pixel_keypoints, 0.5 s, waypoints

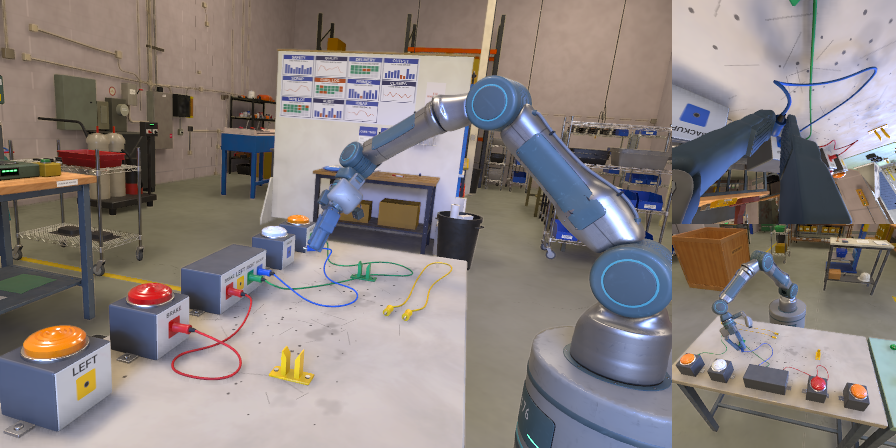R -49 53 1108, -43 88 -21, 31 -8 -95, 13. Base. Camera 384, 7 -97 -22

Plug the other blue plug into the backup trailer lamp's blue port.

R501474532476531544475531555 B500500500
